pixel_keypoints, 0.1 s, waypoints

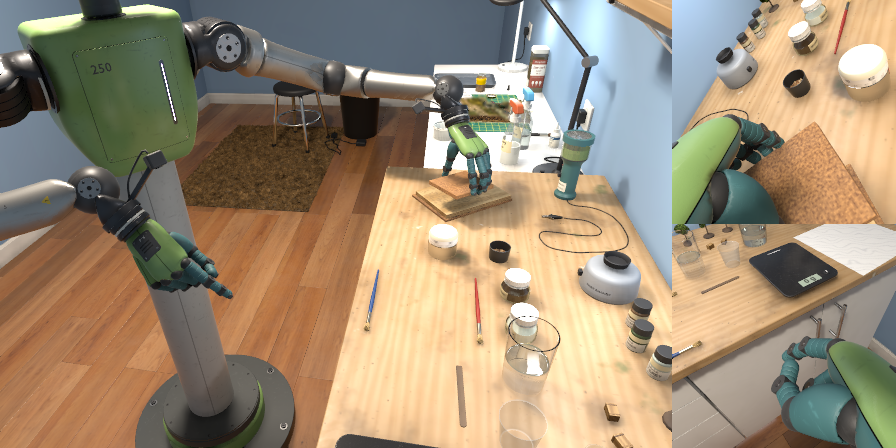R -214 84 798, 50 44 75, 47 59 -66, 0, tips 33 78 94, 29 110 121, 5 41 64, -10 38 59, -22 37 54. L 303 -104 1154, -2 88 48, -47 -44 77, 96, tips 15 9 124, 20 -102 125, 4 -102 125, -12 -102 123, -28 -98 106. Camera 635, -5 -84 -54

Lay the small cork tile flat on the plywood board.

R318530500t500500501m500500501r500500500l500500501 L633366533613422528637446538t500485503i500509502m500502500r500501500
